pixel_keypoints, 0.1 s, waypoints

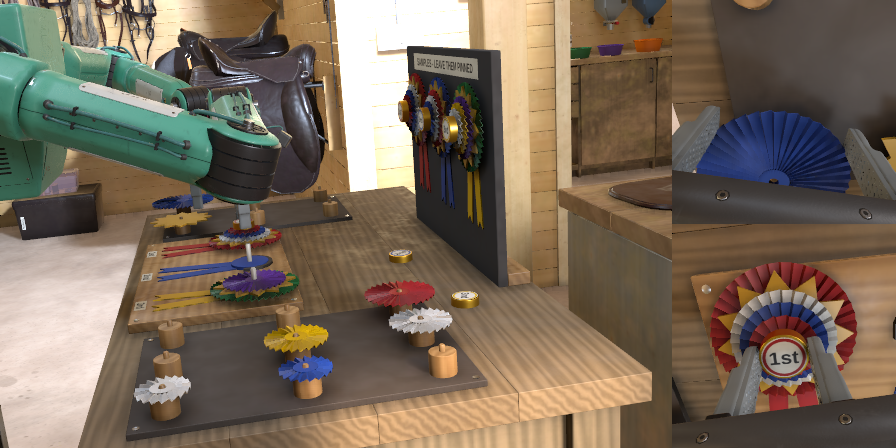R -173 -9 1480, 8 97 24, 24 22 -95, 39. L -292 -59 1768, 9 97 24, -10 25 -96, 104. Base. Camera 1281, -8 -97 -24

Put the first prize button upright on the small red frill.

R400397500406491488408494513 L361373499360461501375445497 B500500500
